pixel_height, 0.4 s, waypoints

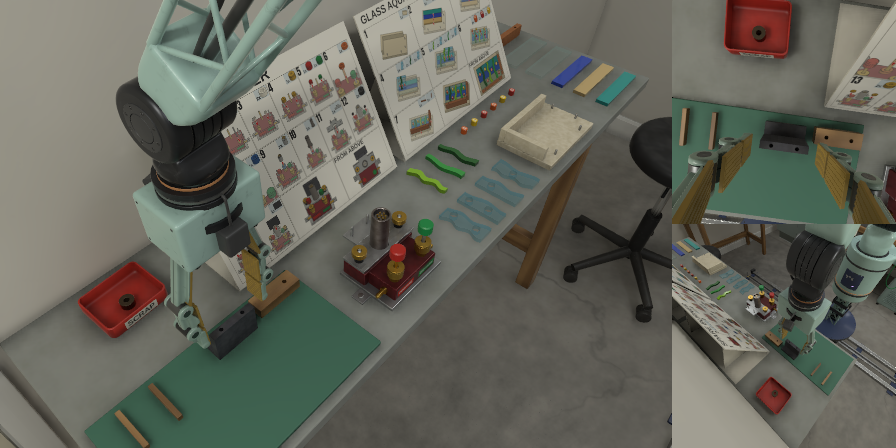R -150 657 458, 1 100 0, 67 -1 74, 94. Camera 753, 0 73 69, 100 0 0

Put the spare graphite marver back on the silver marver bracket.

R230319064500500500500
